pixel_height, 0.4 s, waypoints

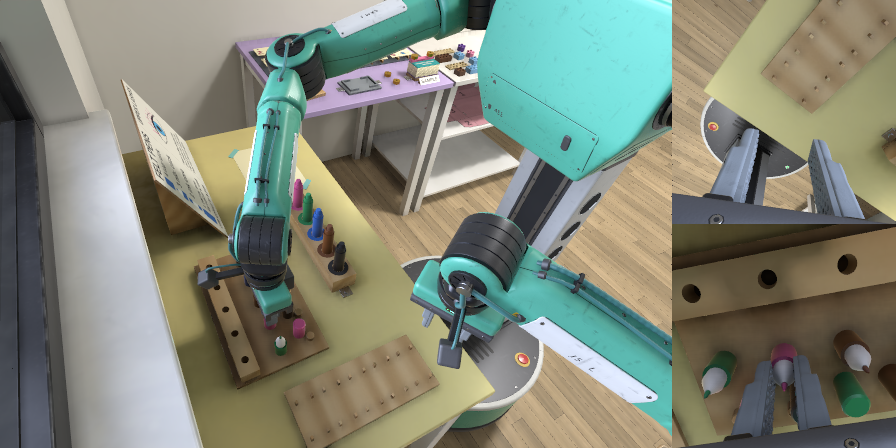R -72 681 407, 0 100 0, -46 0 89, 15. L 202 532 308, 10 98 15, -84 0 54, 40. Base. Camera 733, 6 72 69, 100 -8 0

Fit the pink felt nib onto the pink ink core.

R269282121500500500485 L443326201 B500500500
